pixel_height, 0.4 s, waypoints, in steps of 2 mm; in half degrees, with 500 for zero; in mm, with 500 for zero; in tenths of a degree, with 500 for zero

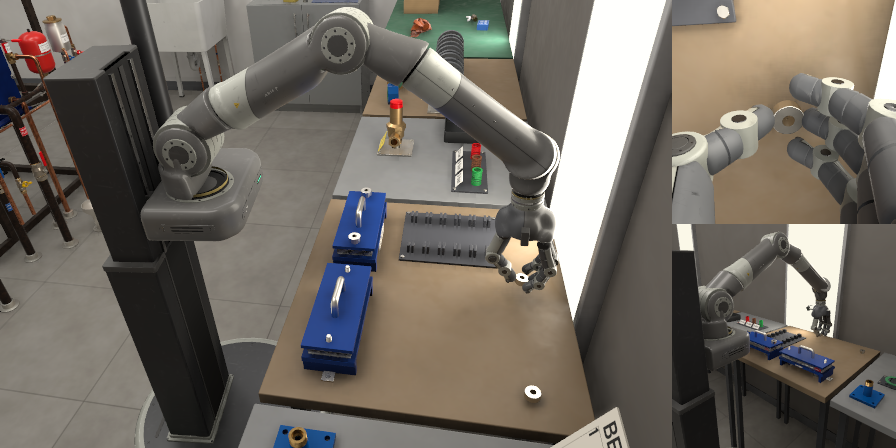R 348 746 844, 7 100 -3, 95 -7 -29, 22, tips 0 -20 174, 30 13 175, 0 25 178, -30 15 175. Base. Camera 1647, -3 58 82, 100 5 0

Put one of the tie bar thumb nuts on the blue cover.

R470262467501423505485t500509497i500500500m500487496r500500500 B500500500
